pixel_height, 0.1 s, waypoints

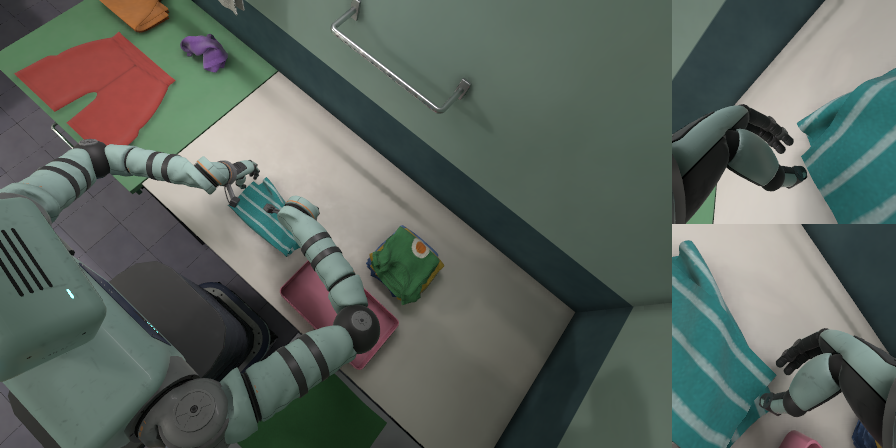R 2 986 312, -18 95 -24, 57 30 76, 36, tips 12 15 104, 18 64 105, 3 64 105. L -160 988 445, 1 100 1, -61 1 -79, 28, tips 13 -19 104, 18 -59 106, 3 -59 105. Base. Camera 1037, 9 95 31, 100 -10 0

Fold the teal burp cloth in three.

R304222047496502503501t500500500i500500500m500500500 L250179044499495500500t500500500i500500500m500500500 B500500500
